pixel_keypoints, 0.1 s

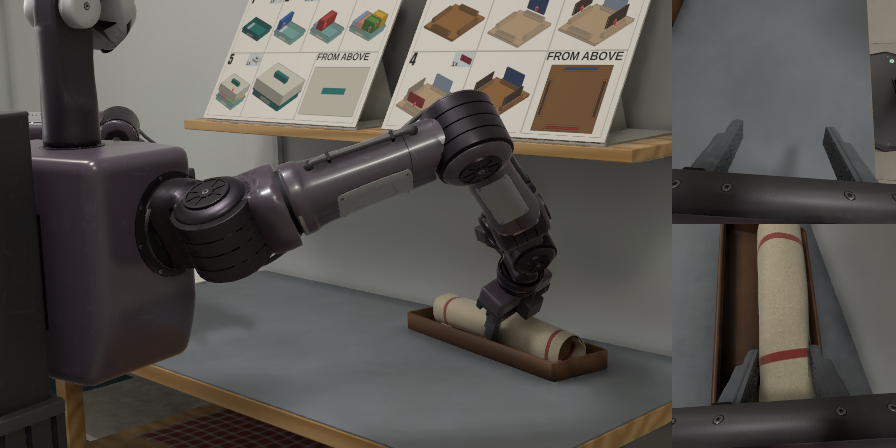R 268 160 1783, -5 62 78, 79 -46 41, 48. L -219 82 1851, 50 86 -15, -72 31 -61, 80. Base. Camera 521, -4 -98 -18

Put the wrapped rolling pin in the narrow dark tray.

R681583501656660503679637499 L334480500 B500500500
